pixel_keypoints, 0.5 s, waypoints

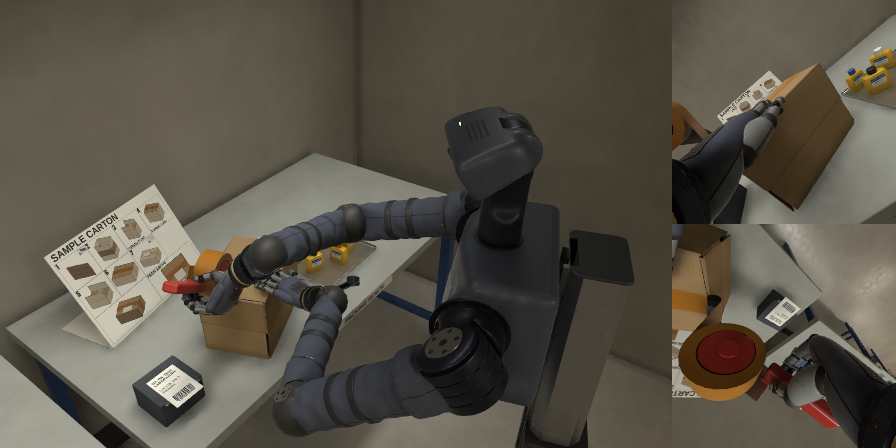R -296 136 1193, -87 -12 48, -4 99 16, 14, tips 21 31 124, 15 61 125, 4 59 125, -13 56 121, -29 56 108. L -124 207 1449, -30 58 76, 64 71 -30, 30, tips 56 -104 74, 27 -143 97, 4 -153 102, -18 -144 98, -40 -122 86. Base. Camera 1088, -2 -84 -54

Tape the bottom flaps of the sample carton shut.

R402646498357621498358635498t502538483i505477491m500489495r500497499l502500500 L462586504455629504448614501t500500500i500504505m501505505r500502502l499500500 B500500500
